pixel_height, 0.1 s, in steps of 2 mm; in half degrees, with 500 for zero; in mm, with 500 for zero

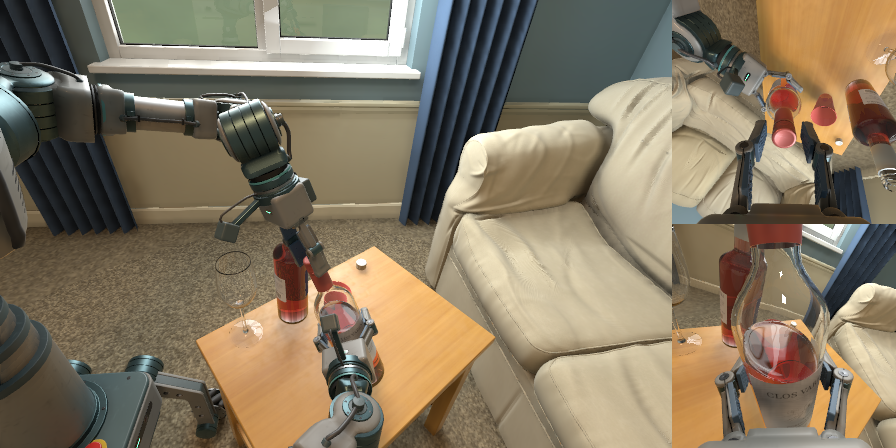R 37 525 405, -2 27 96, 92 -36 12, 72. L -26 374 407, 36 92 -11, -60 32 73, 44. Camera 1174, 2 59 81, 100 -4 0

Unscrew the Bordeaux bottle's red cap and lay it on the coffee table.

R343321326500500499490 L309260400500500500460
